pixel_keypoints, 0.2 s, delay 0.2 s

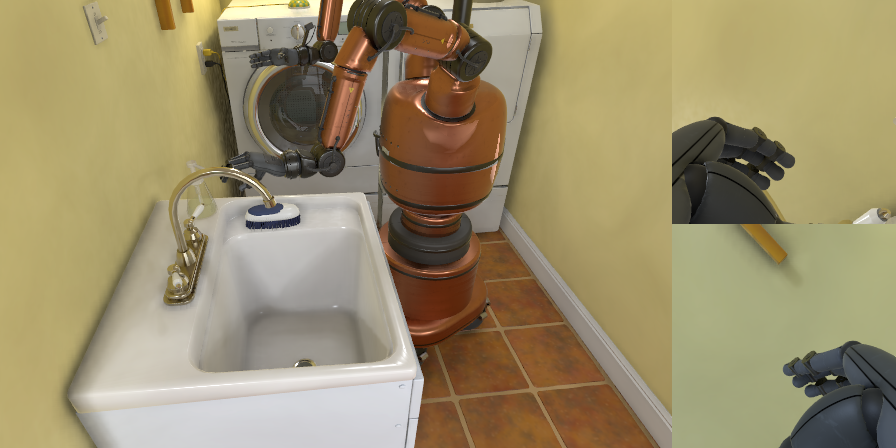R -213 -504 1309, -42 46 -78, -90 -13 41, 81, tips 13 -10 103, 18 89 104, 3 90 105, -11 90 102. L -228 -98 963, -79 56 25, 53 43 73, 48, tips 13 -9 104, 18 -69 106, 4 -69 105, -10 -71 102. Camera 1483, -2 -83 -56

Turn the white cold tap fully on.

R449242500 L428394505400453509377428507t500500500i500500500m500500500r500501500
